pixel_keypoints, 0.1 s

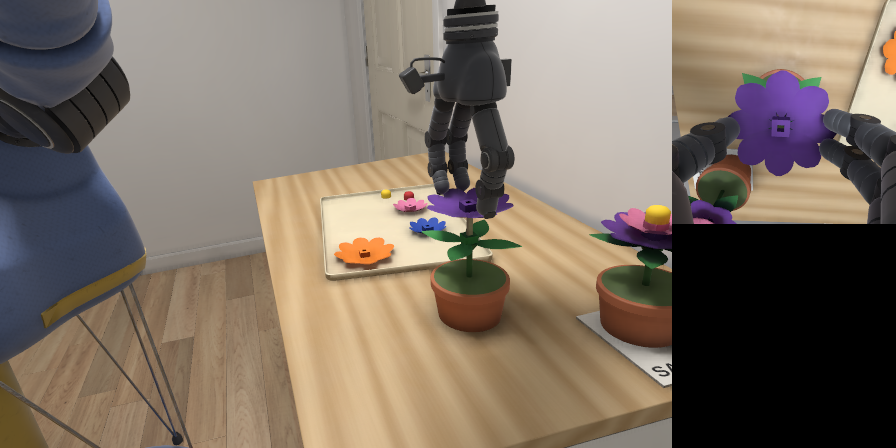R 169 -47 604, 9 92 38, -19 -36 91, 76, tips 0 -53 176, 15 45 178, -15 46 178. Camera 400, -11 -92 -39

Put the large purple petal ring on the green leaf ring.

R631309504645466516617438493t500508499i500494499m500494499
